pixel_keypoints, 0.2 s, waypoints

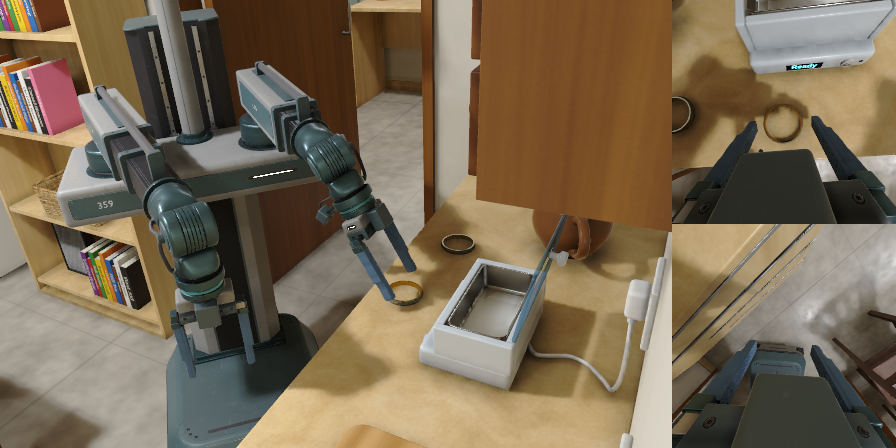R -179 214 923, 9 87 49, -96 20 -18, 80. L 109 95 1025, 49 85 20, -49 46 -74, 80. Camera 625, -9 -87 -49

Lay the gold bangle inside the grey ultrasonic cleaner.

R370611500 L537498497551612505575566505
